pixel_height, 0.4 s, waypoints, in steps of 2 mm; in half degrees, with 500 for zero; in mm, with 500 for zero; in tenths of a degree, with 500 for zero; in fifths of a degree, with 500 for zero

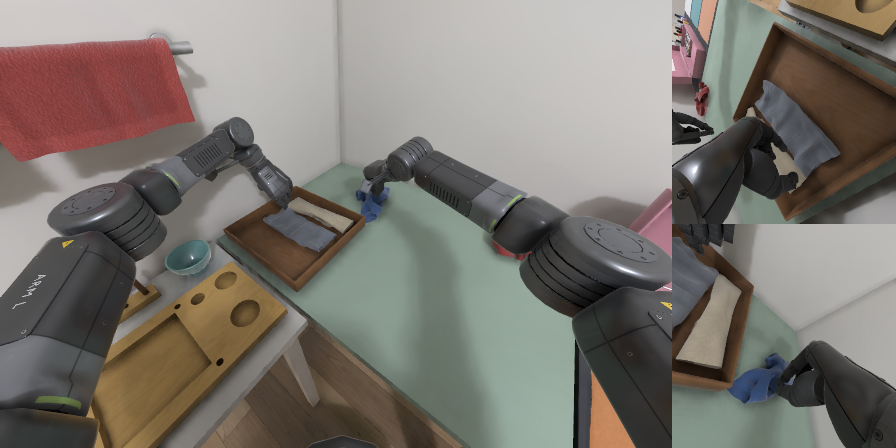R 107 384 567, 14 95 27, -51 -17 85, 0, tips 12 42 125, 17 52 126, 6 43 69, -10 41 62, -21 40 56. L -191 401 564, -3 86 51, -72 -37 58, 21, tips 15 -22 124, 15 -72 126, 7 -44 75, -10 -40 66, -21 -39 60. Base. Head 12 32. Camera 1261, -2 66 75, 100 3 0

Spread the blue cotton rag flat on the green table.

R371197430496501496521t502476500i498524501m500500505r500499504l501499503 L278200430500500500499t500500500i500500500m500500500r500500500l500500500 B500500500
